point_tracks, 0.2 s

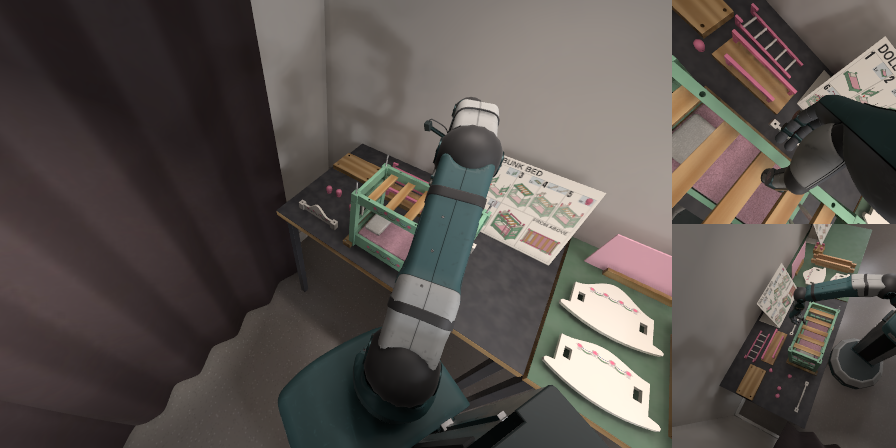R 319 -139 896, -35 86 38, 51 -17 84, 37, tips 15 21 124, 21 73 126, 4 73 125. Base. Camera 895, 0 -64 -77
0: (451.5, 144.9, 0.851)
1: (430.9, 180.7, 0.872)
2: (434.6, 180.1, 0.920)
3: (0.015, 0.021, 0.124)
4: (0.021, 0.073, 0.126)
5: (0.004, 0.073, 0.125)
base: (0.000, 0.000, 0.000)

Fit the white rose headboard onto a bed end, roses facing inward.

0: (452.3, 142.7, 0.845)
1: (431.5, 178.7, 0.866)
2: (435.2, 178.3, 0.915)
4: (0.021, 0.073, 0.125)
